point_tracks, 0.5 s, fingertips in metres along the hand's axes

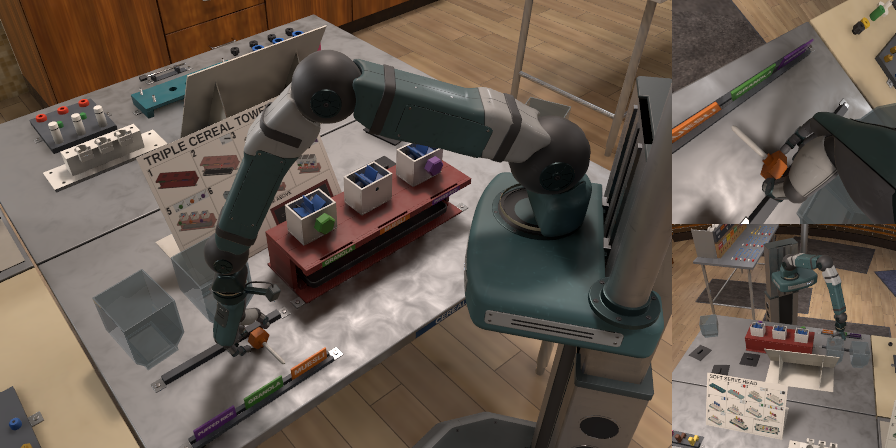R -158 219 1249, 41 35 84, -60 80 -4, 27, tips 15 17 124, 15 75 125, 6 43 74. Base. Camera 1811, -4 -75 -66
0: (218.8, 321.9, 1.148)
1: (260.9, 326.1, 1.250)
2: (246.3, 345.5, 1.248)
3 thumb: (0.015, 0.017, 0.124)
4 index: (0.015, 0.075, 0.125)
5 middle: (0.006, 0.043, 0.074)
base: (0.000, 0.000, 0.000)

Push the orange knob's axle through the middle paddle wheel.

0: (219.4, 322.3, 1.149)
1: (258.2, 330.8, 1.251)
2: (250.3, 341.2, 1.250)
3 thumb: (0.016, 0.030, 0.123)
4 index: (0.016, 0.063, 0.123)
5 middle: (0.006, 0.043, 0.072)
